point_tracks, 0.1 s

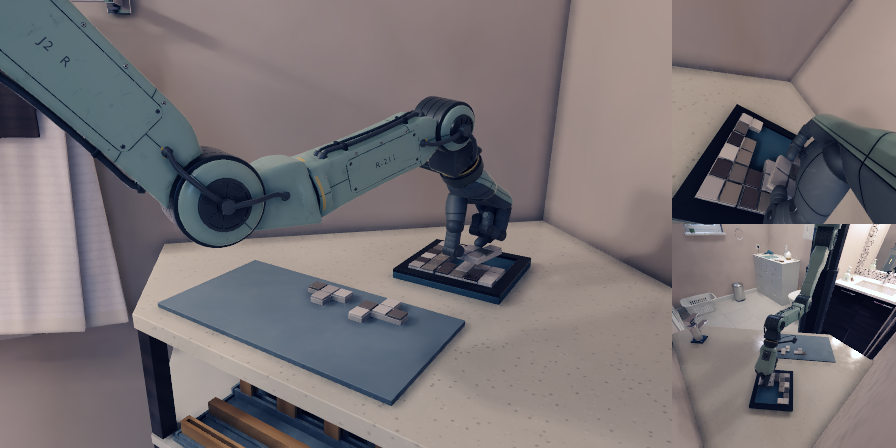R 232 51 854, 1 96 29, 76 -19 62, 26, tips 22 25 129, 22 87 131, 8 53 76, -13 51 68. Base. Camera 362, -1 -95 -31
0: (474.5, 184.4, 0.820)
1: (461.4, 255.5, 0.840)
2: (477.0, 249.4, 0.869)
3: (0.022, 0.025, 0.129)
4: (0.022, 0.087, 0.131)
5: (0.008, 0.053, 0.076)
6: (-0.013, 0.051, 0.068)
base: (0.000, 0.000, 0.000)

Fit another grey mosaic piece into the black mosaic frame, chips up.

0: (486.3, 183.9, 0.836)
1: (477.0, 252.7, 0.861)
2: (484.9, 248.0, 0.883)
3: (0.023, 0.037, 0.126)
4: (0.024, 0.075, 0.126)
6: (-0.013, 0.051, 0.067)
